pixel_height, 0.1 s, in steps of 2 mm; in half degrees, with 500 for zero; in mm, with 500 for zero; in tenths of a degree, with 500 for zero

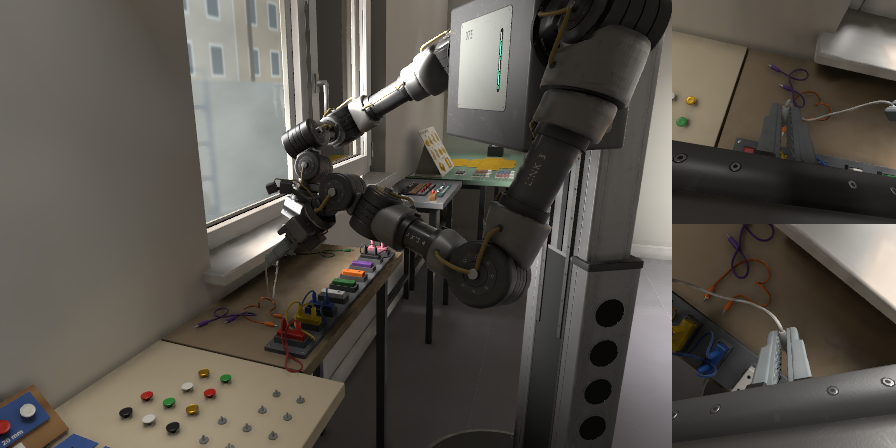R -127 367 1085, -33 93 -13, -45 -3 89, 8. L -136 323 905, -70 68 23, 36 7 93, 8. Base. Camera 1235, -1 27 96, 100 2 0

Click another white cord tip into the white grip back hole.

R292247438489496507492 L290264453503498501492 B500500500
